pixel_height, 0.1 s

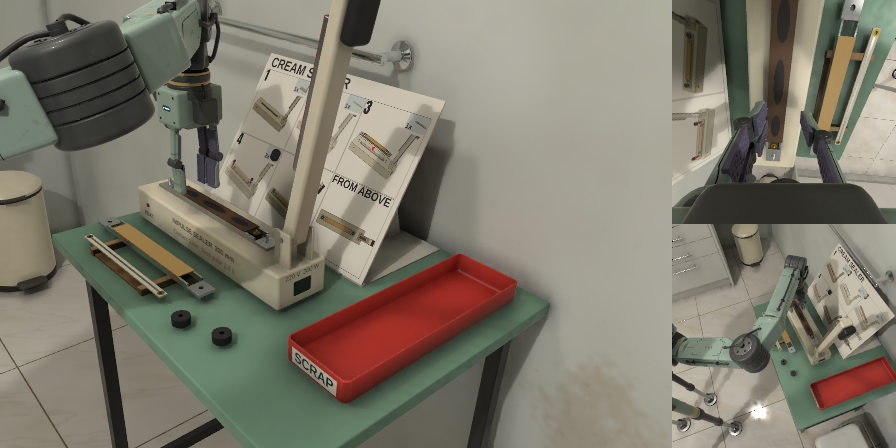R -208 362 875, 0 100 -1, -65 -1 -76, 43. Base. Camera 477, 2 44 90, 100 -5 0

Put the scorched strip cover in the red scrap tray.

R197177112501510499500 B500500500
